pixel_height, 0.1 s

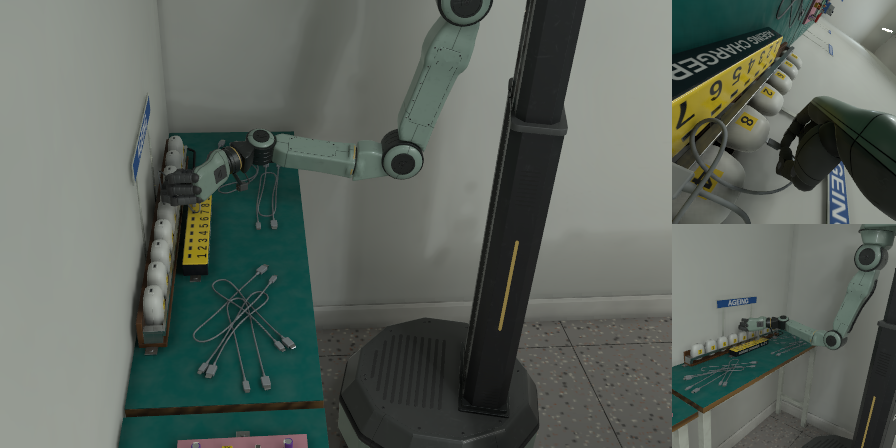R -368 979 1568, -99 13 -6, 5 -3 -100, 0, tips 20 48 129, 25 64 131, 8 54 76, -13 51 68. Base. Camera 1114, 2 56 83, 100 -4 0

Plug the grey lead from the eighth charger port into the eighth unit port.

R159193125501500499501t505519489i504482488m500500500r500500499 B500500500
